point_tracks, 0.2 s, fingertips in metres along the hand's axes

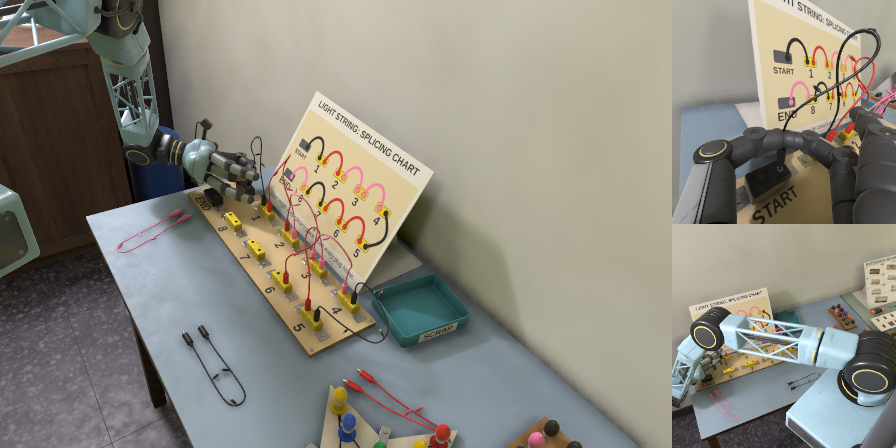R -205 -131 1240, 97 23 12, 0 46 -89, 0, tips 0 -10 157, 30 94 177, 0 5 160, -30 95 176. Base. Camera 751, 9 -79 -61
0: (206.3, 159.3, 1.225)
1: (254.3, 169.7, 1.248)
2: (253.1, 172.6, 1.231)
3 thumb: (0.000, -0.010, 0.157)
4 index: (0.030, 0.094, 0.177)
5 middle: (0.000, 0.005, 0.160)
6 ring: (-0.030, 0.095, 0.176)
base: (0.000, 0.000, 0.000)

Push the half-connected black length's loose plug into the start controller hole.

0: (204.8, 159.6, 1.224)
1: (252.9, 169.9, 1.248)
2: (251.7, 172.9, 1.230)
3 thumb: (0.000, 0.006, 0.146)
5 middle: (0.000, -0.021, 0.140)
